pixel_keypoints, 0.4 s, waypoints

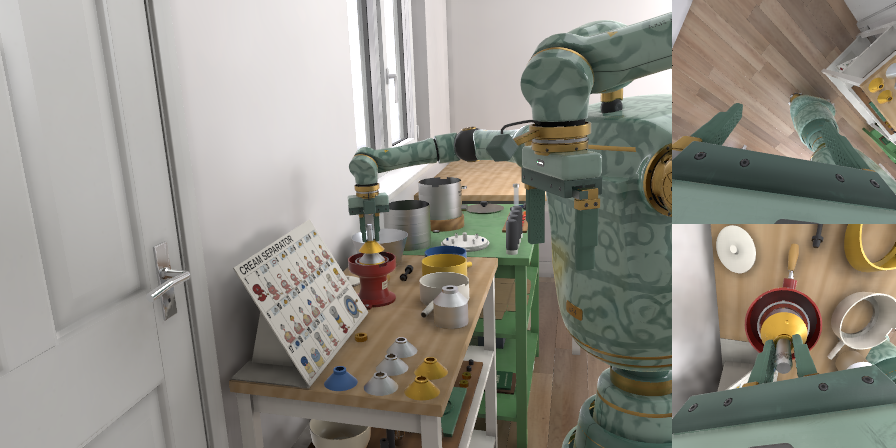R 98 37 1801, 8 97 24, 100 -9 2, 25. L 277 27 794, 8 97 24, -16 -22 96, 110. Base. Camera 662, -8 -97 -24

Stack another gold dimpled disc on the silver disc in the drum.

R531469503530531503537530503 L721388500 B500500500
